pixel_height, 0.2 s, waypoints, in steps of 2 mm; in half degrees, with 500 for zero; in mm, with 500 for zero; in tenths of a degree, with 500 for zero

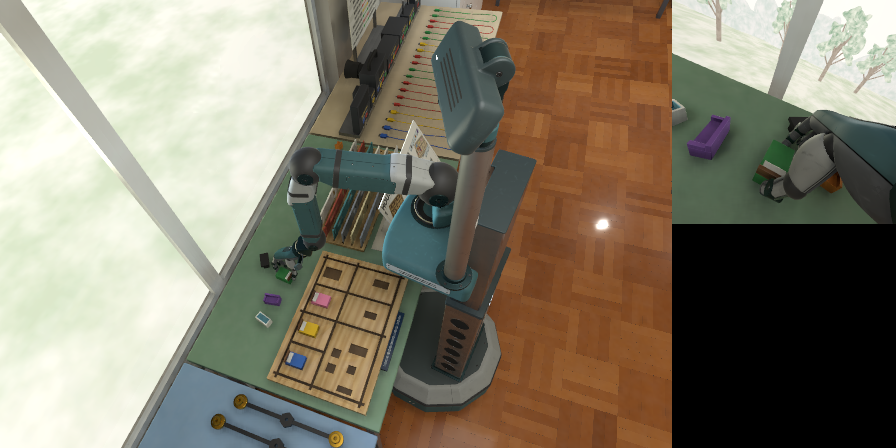R -361 1397 768, -16 95 -28, -87 0 49, 38, tips 15 10 125, 15 82 126, 6 44 68. Base. Camera 2203, -10 82 57, 99 12 0

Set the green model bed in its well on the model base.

R284272403500500500485t501506499i501494499m500500500 B500500500
